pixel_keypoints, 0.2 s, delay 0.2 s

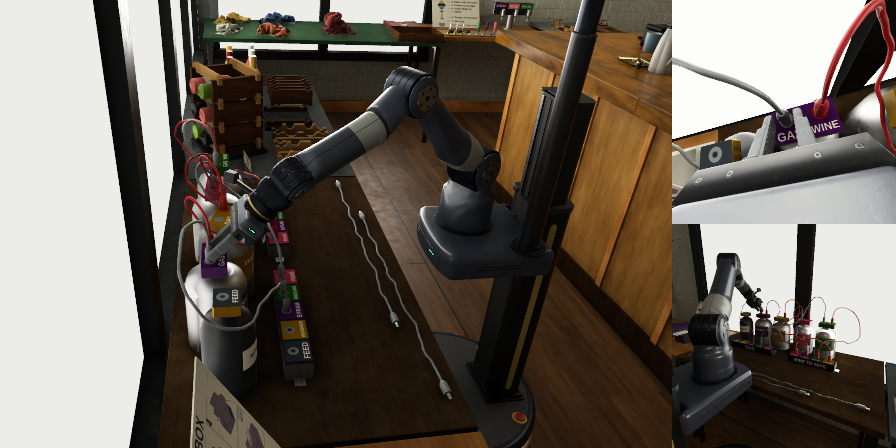R -251 53 1166, -74 64 23, -17 -50 85, 28. Base. Camera 891, 6 -87 -49

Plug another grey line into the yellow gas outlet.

R459452501420520503420505504 B500500500
